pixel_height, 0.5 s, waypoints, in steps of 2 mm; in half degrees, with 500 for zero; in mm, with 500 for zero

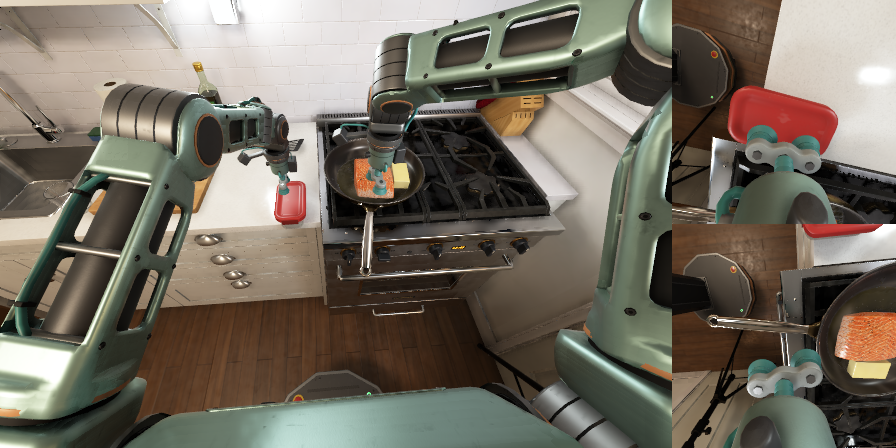R 93 394 423, 0 100 -1, -24 0 97, 40. L -157 518 545, 0 100 0, -8 0 100, 40. Camera 1553, 0 79 61, 100 0 0

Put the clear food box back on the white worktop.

R375182579 L286198489500501501460
